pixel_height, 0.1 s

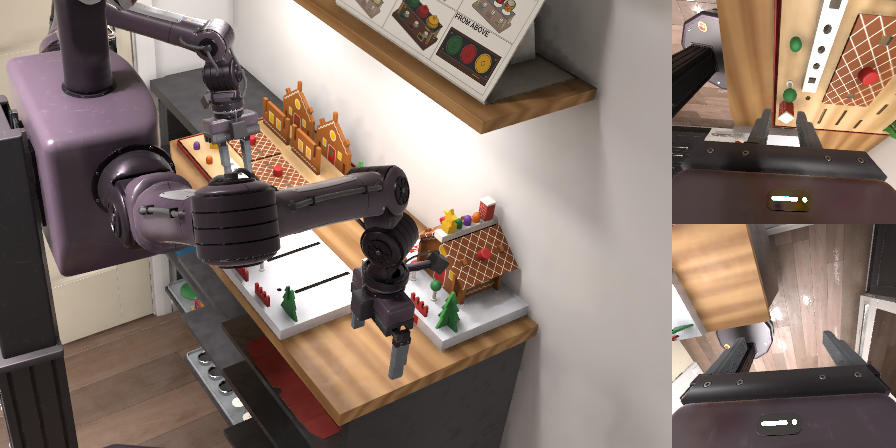R 121 977 1016, 0 100 0, 45 0 -89, 110. L -147 1075 1636, 18 94 -29, 85 0 53, 36. Base. Camera 1169, 3 59 80, 100 -6 0

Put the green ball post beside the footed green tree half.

R375344192500500500500 L235165092501500500500 B500500500
